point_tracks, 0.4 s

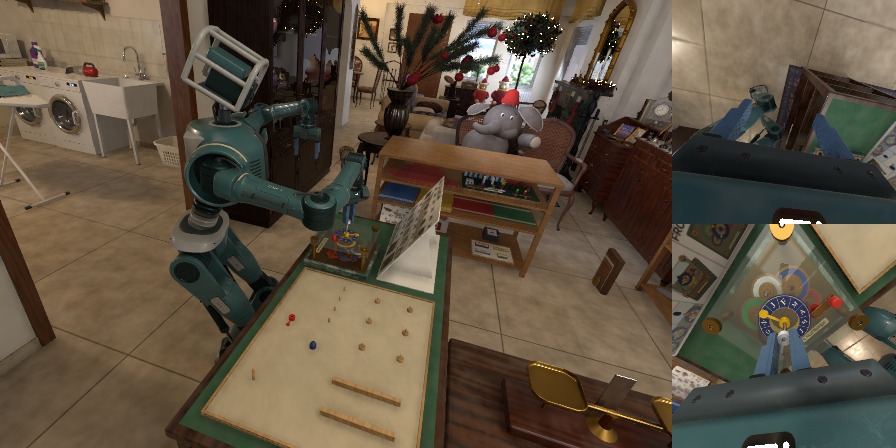R 43 -17 1222, -9 87 48, -78 24 -58, 16. L -133 -313 1560, -9 88 47, 95 22 -24, 86. Base. Camera 714, 9 -88 -47
0: (351.3, 186.7, 1.164)
1: (351.2, 217.1, 1.232)
2: (343.4, 219.4, 1.212)
10: (306.8, 126.0, 1.504)
11: (316.4, 155.1, 1.548)
12: (294.5, 151.0, 1.573)
base: (0.000, 0.000, 0.000)

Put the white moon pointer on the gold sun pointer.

0: (350.9, 187.7, 1.165)
1: (349.1, 218.5, 1.229)
2: (344.8, 219.8, 1.217)
10: (306.7, 126.0, 1.504)
11: (316.4, 155.1, 1.548)
12: (294.5, 151.0, 1.573)
